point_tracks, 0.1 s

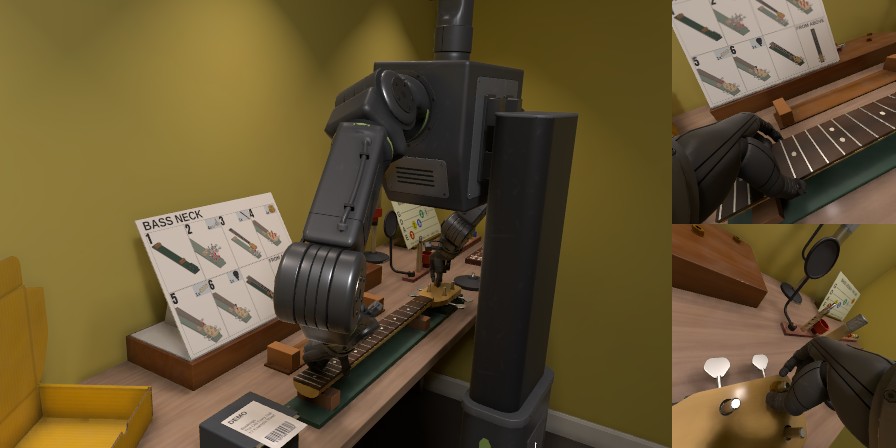R 288 164 1525, -3 97 23, -15 -24 96, 15, tips 14 20 104, 13 59 106, 5 36 62, -8 34 56, -18 33 50. L -9 279 1038, 21 79 57, 84 16 -53, 34, tips 13 -8 105, 13 -71 106, 5 -38 53, -8 -36 47, -18 -35 43. Base. Camera 525, 3 -97 -24
0: (438.2, 239.9, 1.496)
1: (437.0, 282.0, 1.508)
2: (433.0, 278.0, 1.541)
3: (0.014, 0.020, 0.104)
4: (0.013, 0.059, 0.106)
5: (0.005, 0.036, 0.062)
6: (-0.008, 0.034, 0.056)
7: (-0.018, 0.033, 0.050)
10: (316.4, 323.6, 0.969)
11: (342.3, 369.4, 1.024)
12: (319.3, 361.2, 1.052)
13: (0.013, -0.008, 0.105)
14: (0.013, -0.071, 0.106)
15: (0.005, -0.038, 0.053)
16: (-0.008, -0.036, 0.047)
17: (-0.018, -0.035, 0.043)
base: (0.000, 0.000, 0.000)

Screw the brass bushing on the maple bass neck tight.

0: (439.9, 240.2, 1.492)
1: (438.7, 282.4, 1.504)
2: (434.6, 278.3, 1.537)
3: (0.013, 0.020, 0.104)
5: (0.005, 0.037, 0.061)
10: (316.4, 323.3, 0.969)
11: (339.2, 368.0, 1.027)
12: (322.5, 362.1, 1.048)
13: (0.014, -0.023, 0.104)
14: (0.013, -0.056, 0.104)
